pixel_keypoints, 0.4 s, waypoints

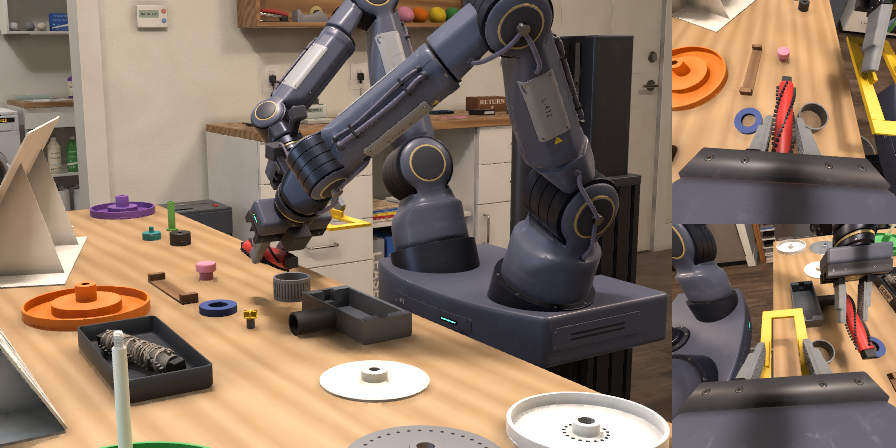R -22 -28 1504, 41 70 -59, -87 10 -48, 53. L -102 44 1371, -36 54 76, 87 -11 49, 32. Base. Camera 1188, -1 -98 -19

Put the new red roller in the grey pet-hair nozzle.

R459403500503470498470475501 L537503445512571442499573453
